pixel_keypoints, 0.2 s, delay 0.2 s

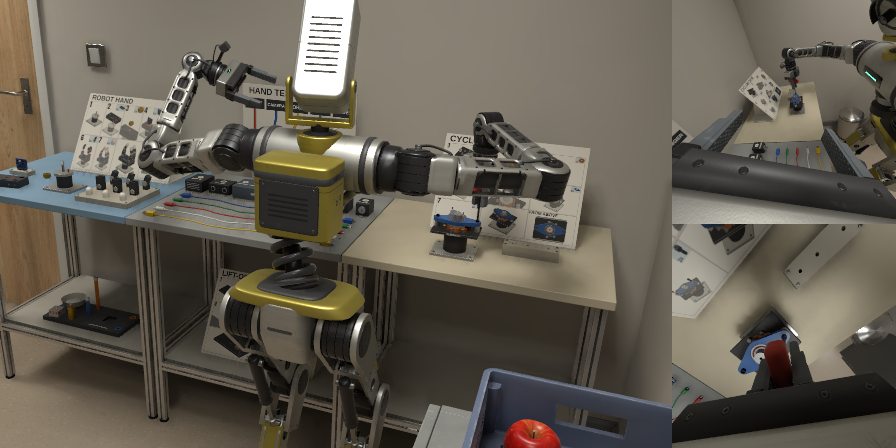R 385 -61 1775, -4 94 35, 66 28 -70, 17. L -197 -367 1830, 94 35 -4, -29 69 -66, 110. Base. Camera 704, 3 -94 -35

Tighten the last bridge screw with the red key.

R647401500641464498641467502 L388279500
